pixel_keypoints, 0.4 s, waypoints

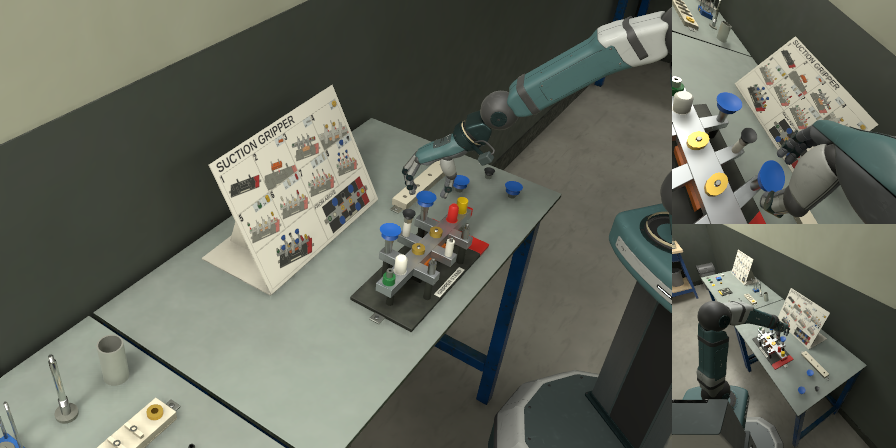R 198 -73 1603, -5 79 62, -97 -20 17, 51, tips 15 14 124, 24 80 126, 6 80 125. Base. Camera 1906, 5 -78 -62

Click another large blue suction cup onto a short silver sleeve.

R602377498618451495589449498t500500500i500499500 B500500500
